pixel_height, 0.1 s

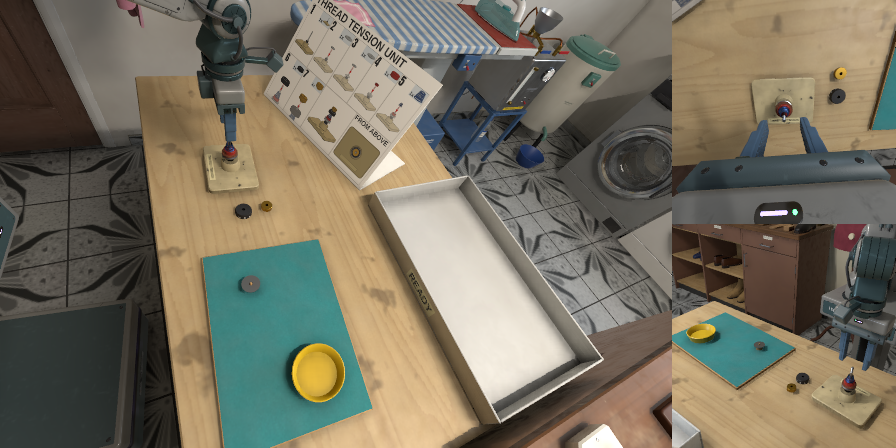R -118 466 531, 1 100 0, 36 0 -93, 45. Camera 598, 19 81 56, 97 -23 0

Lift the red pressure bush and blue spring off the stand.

R227127127500500500500
